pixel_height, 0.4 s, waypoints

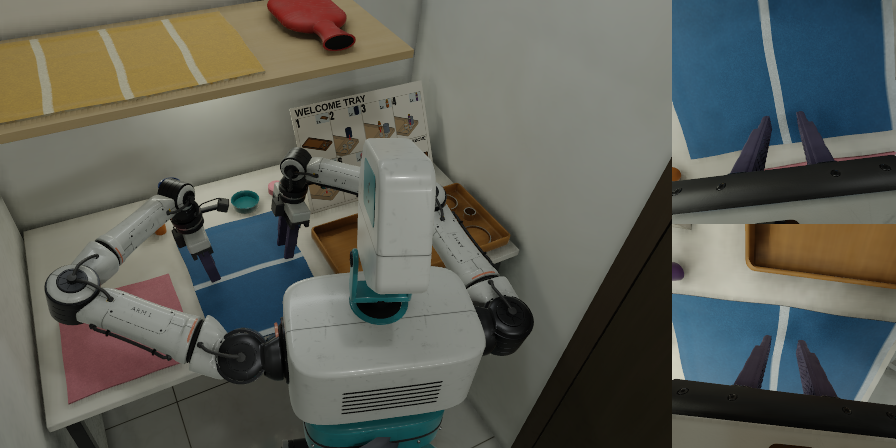R -96 1028 994, -12 99 -6, 41 0 -91, 40. L -271 1028 913, 16 98 7, 41 0 -91, 40. Base. Camera 1085, 2 69 73, 100 -3 0

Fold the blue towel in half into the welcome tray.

R284258015500501500493 L212281015500500500493 B500500500
